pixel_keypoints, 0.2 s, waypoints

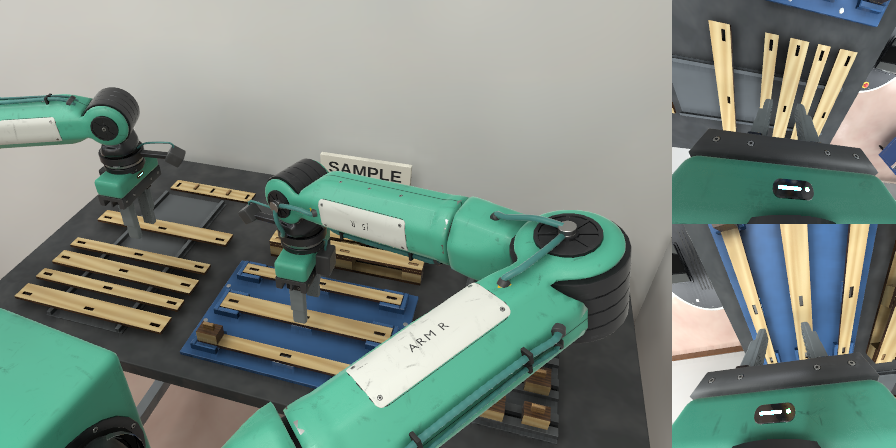R -46 122 899, 2 80 60, 30 -57 76, 50. L -341 0 1009, 2 80 60, -30 58 -76, 34. Base. Camera 731, -1 -80 -60

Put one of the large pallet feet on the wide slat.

R504524501498637501511592501 L290411500298512500315486500 B500500500
